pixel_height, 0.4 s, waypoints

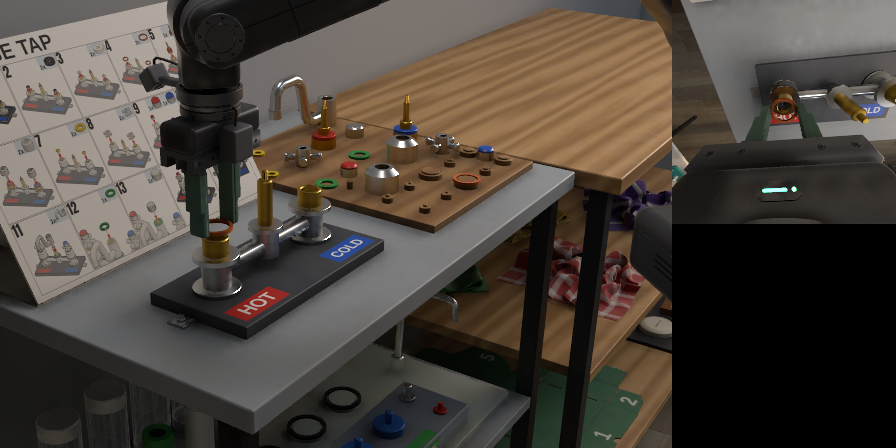R -128 442 1027, 0 100 0, 56 0 83, 39. Base. Camera 546, 1 40 92, 100 -1 0

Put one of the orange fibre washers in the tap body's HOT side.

R214221100500500500494 B500500500
